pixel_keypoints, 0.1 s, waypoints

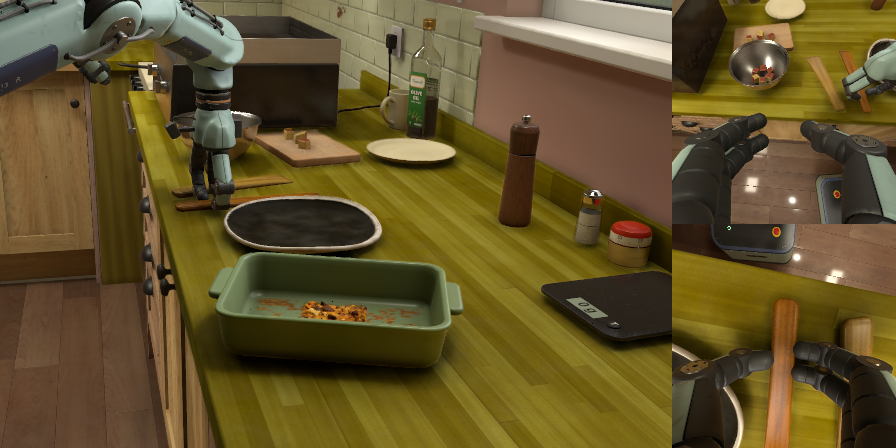R -219 -35 1464, -4 94 33, -40 -32 86, 21, tips 0 -24 159, 15 20 160, -15 20 160. L -457 -292 1561, 54 68 50, 39 32 -86, 42, tips 0 33 177, 15 -31 178, -15 -32 178. Camera 471, 4 -94 -33

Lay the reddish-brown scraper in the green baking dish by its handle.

R378347493380448497376442489t500516491i500489495m500489495 L218197500265277498260268502t500501500i500501500
